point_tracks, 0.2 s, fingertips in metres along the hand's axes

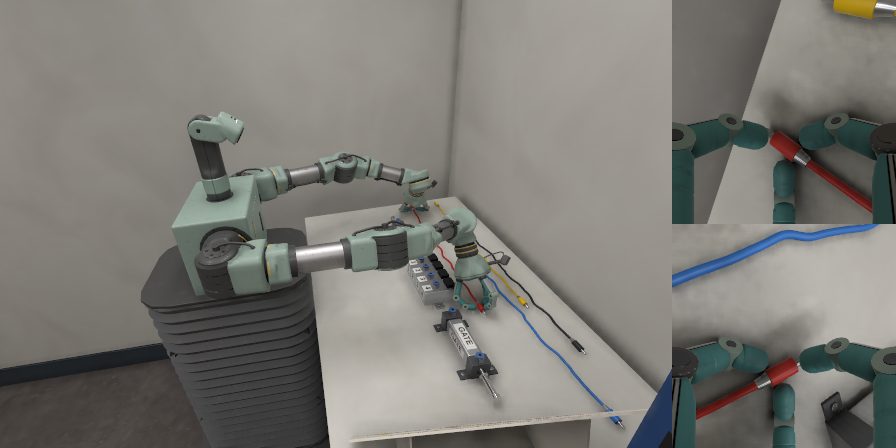R 401 230 961, 27 96 0, -67 19 -72, 28, tips 0 -22 133, 19 11 133, -19 11 133. L 327 -74 1502, 10 37 92, 87 42 -26, 28, tips 0 22 132, 19 -11 132, -19 -11 132. Base. Camera 718, -9 -87 -49
0: (469.6, 264.8, 0.961)
1: (484.8, 303.9, 0.978)
2: (478.2, 310.3, 0.944)
3 thumb: (0.000, -0.022, 0.133)
4 index: (0.019, 0.011, 0.133)
5 middle: (-0.019, 0.011, 0.133)
10: (414.5, 193.2, 1.391)
11: (416.8, 208.1, 1.496)
12: (406.4, 203.5, 1.508)
13 thumb: (0.000, 0.022, 0.132)
14 index: (0.019, -0.011, 0.132)
15 middle: (-0.019, -0.011, 0.132)
base: (0.000, 0.000, 0.000)

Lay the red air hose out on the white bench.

0: (469.5, 266.9, 0.963)
1: (484.7, 305.9, 0.980)
2: (478.1, 312.3, 0.946)
4 index: (0.019, 0.012, 0.133)
10: (414.1, 194.8, 1.396)
11: (416.4, 209.5, 1.501)
12: (406.0, 204.9, 1.513)
13 thumb: (0.000, 0.022, 0.133)
